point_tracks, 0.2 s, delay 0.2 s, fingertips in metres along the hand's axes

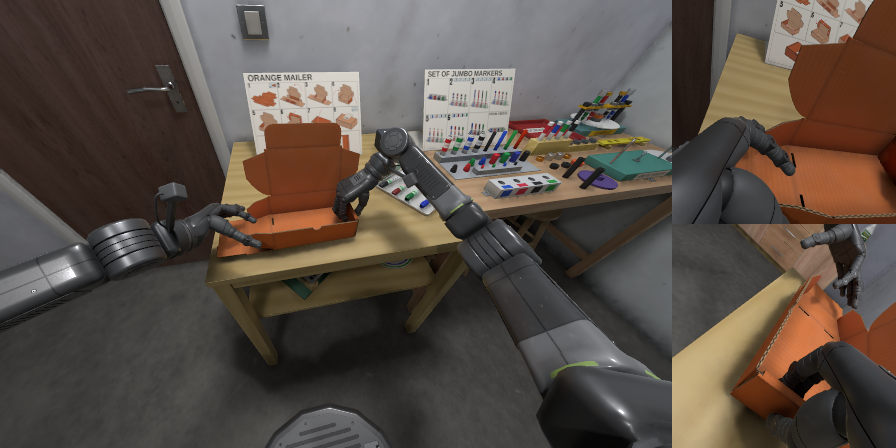R 37 -18 627, -9 70 71, -94 17 -29, 5, tips 16 36 124, 23 56 124, 6 55 123, -11 44 55, -22 42 51. L -198 6 521, 71 23 66, 42 61 -67, 96, tips 26 27 116, 21 -65 126, 4 -135 117, -16 -136 106, -36 -119 90. Base. Head -12 36. Camera 1267, 3 -70 -72
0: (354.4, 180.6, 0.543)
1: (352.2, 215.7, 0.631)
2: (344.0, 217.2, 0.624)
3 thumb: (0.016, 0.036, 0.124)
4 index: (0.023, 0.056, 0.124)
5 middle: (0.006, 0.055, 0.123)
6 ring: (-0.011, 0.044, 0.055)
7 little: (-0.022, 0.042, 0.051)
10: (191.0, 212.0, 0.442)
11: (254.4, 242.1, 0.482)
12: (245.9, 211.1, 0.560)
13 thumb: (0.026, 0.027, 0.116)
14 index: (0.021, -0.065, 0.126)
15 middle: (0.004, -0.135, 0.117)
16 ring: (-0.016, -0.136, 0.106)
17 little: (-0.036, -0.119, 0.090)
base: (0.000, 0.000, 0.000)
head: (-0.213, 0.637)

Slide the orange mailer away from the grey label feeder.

0: (352.1, 180.2, 0.540)
1: (351.0, 215.6, 0.627)
2: (344.4, 216.9, 0.622)
3 thumb: (0.017, 0.051, 0.118)
4 index: (0.022, 0.050, 0.123)
5 middle: (0.006, 0.051, 0.122)
6 ring: (-0.011, 0.044, 0.056)
7 little: (-0.021, 0.041, 0.051)
10: (179.1, 216.2, 0.427)
11: (245.4, 246.9, 0.468)
12: (238.1, 214.3, 0.545)
13 thumb: (0.032, 0.032, 0.114)
15 middle: (0.004, -0.135, 0.116)
head: (-0.211, 0.637)
